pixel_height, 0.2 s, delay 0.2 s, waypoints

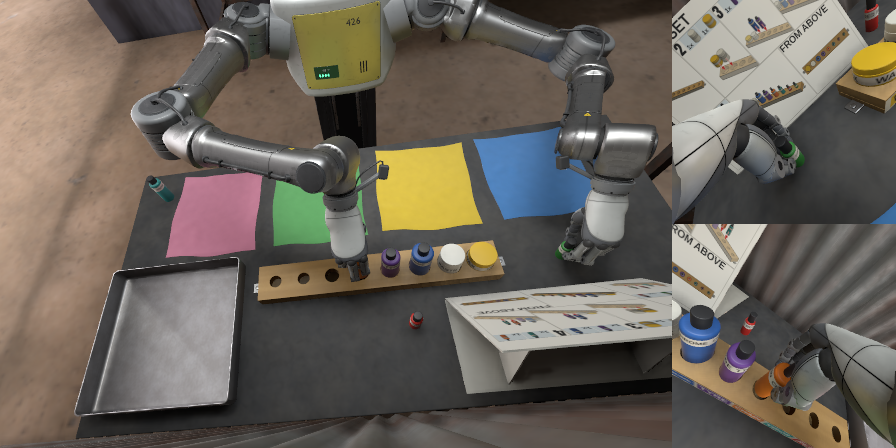R -33 651 276, 0 100 0, 7 0 -100, 28, tips 15 27 135, 26 71 136, 7 69 136, -11 47 60. L 434 714 311, 0 100 0, 14 0 99, 17, tips 16 -33 134, 26 -70 136, 7 -64 134, -11 -44 69. Base. Camera 759, -11 86 49, 99 12 0

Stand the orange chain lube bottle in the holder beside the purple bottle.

R356261102500500501486t504519496i498489497m501493497r500499500 L570246046500500500484t500491498i499507498m499503499r500500495 B500501500
